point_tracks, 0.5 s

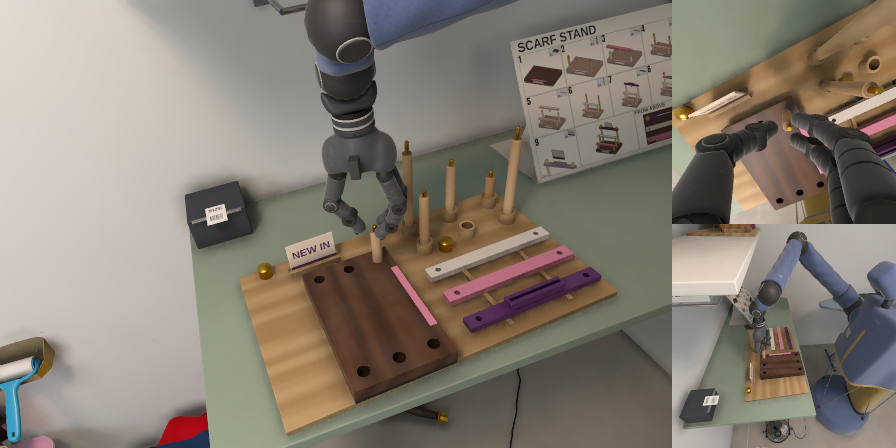R 56 -3 771, 17 76 63, 97 -3 -22, 16, tips 0 -19 176, 15 18 178, -15 19 178. Base. Camera 607, -12 -78 -62
0: (358.9, 160.8, 0.696)
1: (358.2, 221.8, 0.775)
2: (379.3, 221.1, 0.768)
3: (0.000, -0.019, 0.176)
4: (0.015, 0.018, 0.178)
5: (-0.015, 0.019, 0.178)
base: (0.000, 0.000, 0.000)

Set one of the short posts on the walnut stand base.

0: (358.6, 160.2, 0.695)
1: (359.6, 221.3, 0.774)
2: (377.4, 220.7, 0.768)
3: (0.000, -0.017, 0.176)
4: (0.015, 0.015, 0.178)
5: (-0.015, 0.014, 0.178)
